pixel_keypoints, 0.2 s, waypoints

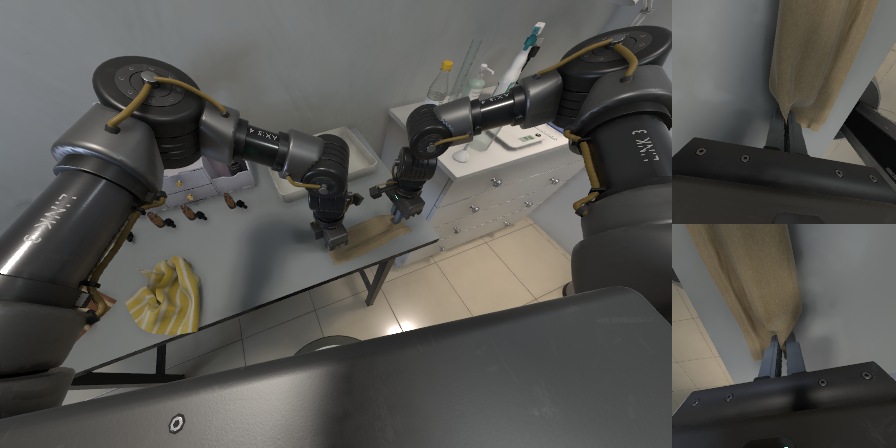R 180 -18 675, 0 57 82, -42 -75 51, 8. L -15 57 623, 0 57 82, 42 75 -51, 4. Base. Head -11 55. Camera 561, 0 -57 -82

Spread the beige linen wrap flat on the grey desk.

R569447494563495492556482499 L493491493494532498492525491 B500500500
